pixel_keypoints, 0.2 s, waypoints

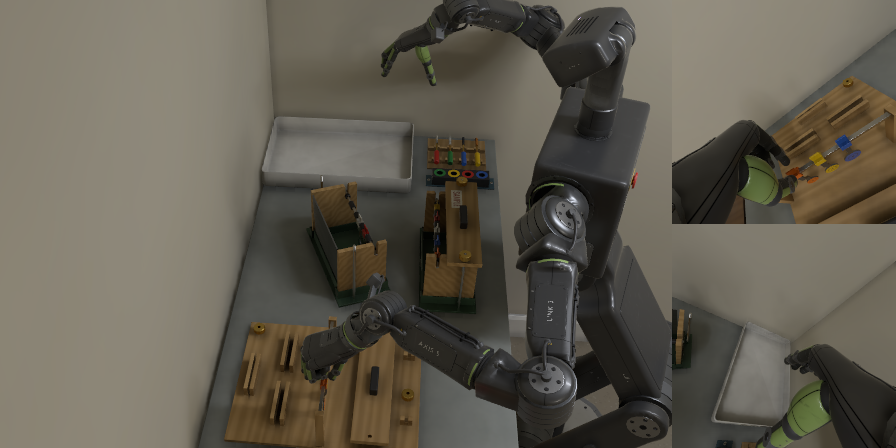R 171 -346 1972, 1 74 67, -92 -25 30, 96, tips 15 -12 123, 21 106 124, 4 106 125, -13 107 122, -28 104 102. L -23 279 1574, 0 75 67, 99 7 -7, 6, tips 15 -32 124, 15 -62 126, 7 -44 74, -10 -40 66, -21 -39 60. Base. Camera 1390, -1 -74 -67

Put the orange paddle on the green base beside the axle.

R574210500 L486663504492726504481724504t500500500i500500500m500500499l500500500 B500500500
